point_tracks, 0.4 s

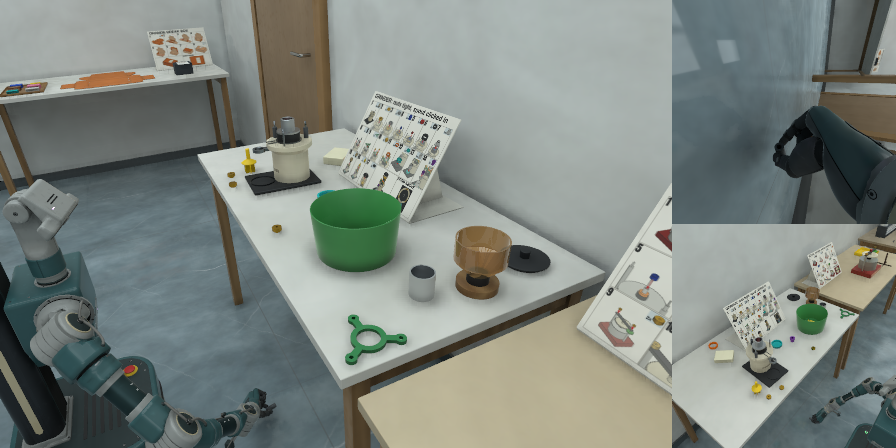R -237 638 1542, 58 39 71, -63 -34 70, 4, tips 15 34 124, 16 61 125, 7 45 62, -11 43 56, -22 42 50. Base. Camera 1333, -4 -88 -48
0: (241.2, 404.2, 1.456)
1: (268.3, 410.0, 1.534)
2: (264.6, 405.6, 1.551)
3: (0.015, 0.034, 0.124)
4: (0.016, 0.061, 0.125)
5: (0.007, 0.045, 0.062)
6: (-0.011, 0.043, 0.056)
7: (-0.022, 0.042, 0.050)
base: (0.000, 0.000, 0.000)

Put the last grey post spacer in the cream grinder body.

0: (227.1, 392.1, 1.409)
1: (255.5, 398.3, 1.488)
2: (252.5, 394.7, 1.502)
3: (0.017, 0.042, 0.122)
4: (0.016, 0.053, 0.123)
5: (0.007, 0.045, 0.063)
6: (-0.010, 0.043, 0.057)
7: (-0.021, 0.042, 0.052)
